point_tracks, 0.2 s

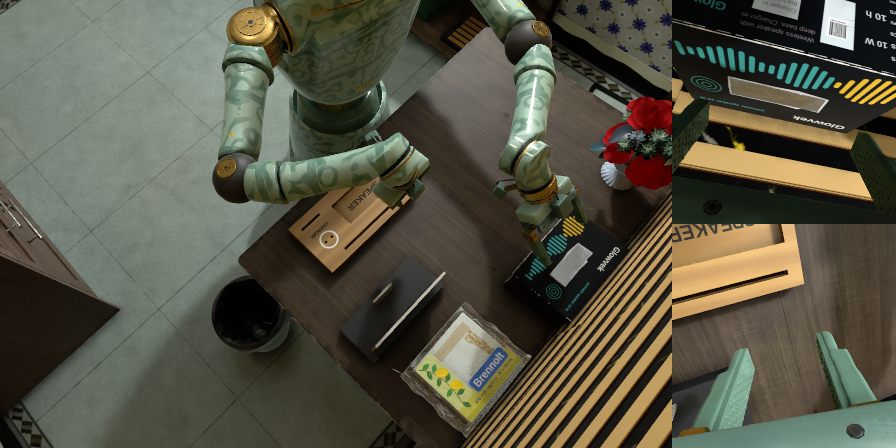R 147 -68 1035, 24 18 95, 66 -75 -2, 50. L 454 28 998, 54 71 45, 70 -68 23, 110. Base. Camera 1857, -6 -37 -93
0: (398.9, 174.0, 0.921)
1: (394.8, 202.6, 1.036)
2: (417.2, 177.4, 1.034)
10: (540.6, 193.1, 0.943)
11: (581.1, 215.2, 1.012)
12: (542.3, 259.8, 0.983)
base: (0.000, 0.000, 0.000)

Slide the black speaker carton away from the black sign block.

0: (399.1, 174.0, 0.921)
1: (395.0, 202.6, 1.036)
2: (417.3, 177.4, 1.034)
10: (546.9, 208.4, 0.950)
11: (587.1, 230.0, 1.018)
12: (548.5, 274.4, 0.988)
